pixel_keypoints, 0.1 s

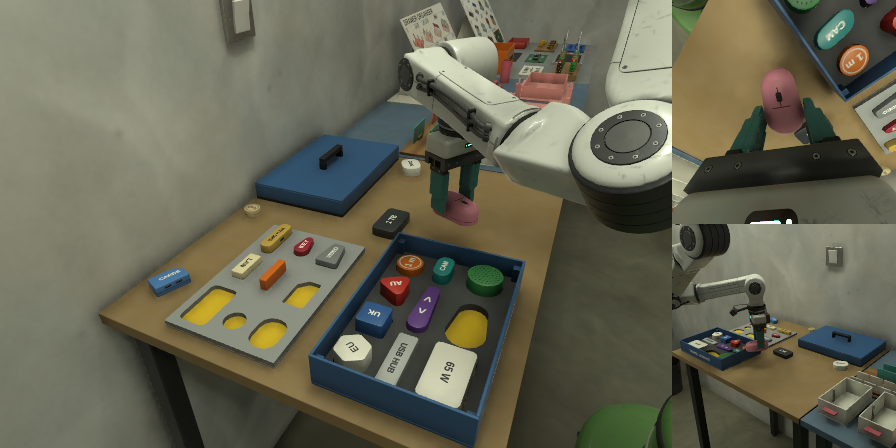R 201 -44 802, 5 85 53, -86 30 -41, 53. Base. Camera 488, -5 -85 -52

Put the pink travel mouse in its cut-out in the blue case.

R622373462625464470606486457 B500500500
